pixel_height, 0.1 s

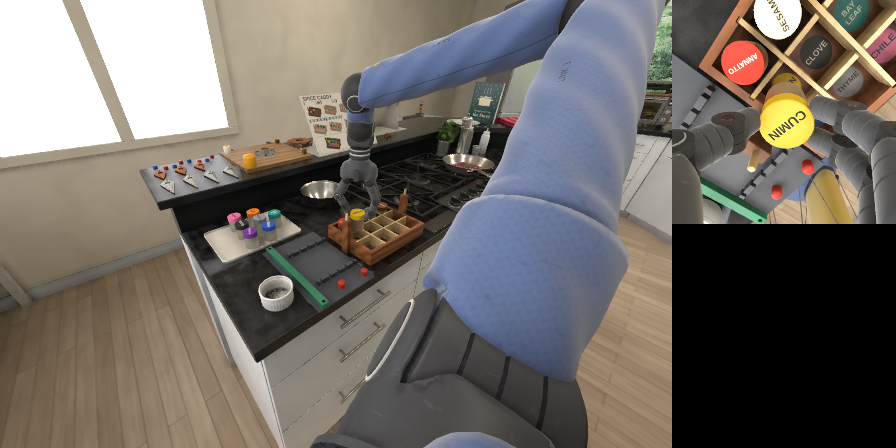R 68 408 748, 0 100 0, 97 0 -24, 39, tips 0 -31 176, 15 30 178, -15 31 178. Base. Head -59 31. Camera 544, 0 52 85, 100 0 0

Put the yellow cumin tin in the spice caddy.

R356213126498500500485t500508498i500494499m500494499 B500500500
